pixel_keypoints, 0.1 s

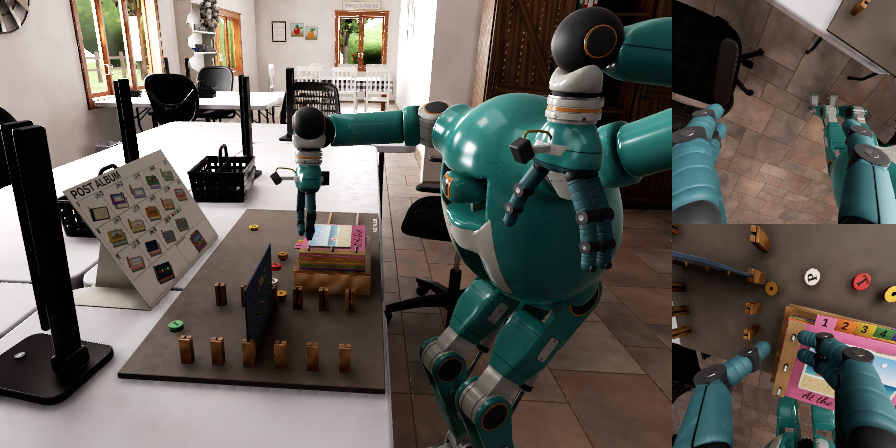R -63 15 1024, -2 98 17, -19 -17 97, 29, tips 0 -24 146, 12 23 146, -12 22 146. L 279 14 599, -1 93 35, -35 -34 88, 126, tips 0 75 145, 12 -74 147, -12 -74 147. Base. Camera 1275, 1 -94 -35

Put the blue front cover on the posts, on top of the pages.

R468423512470504491462503495t500500500i500500500m500501500 B500500500
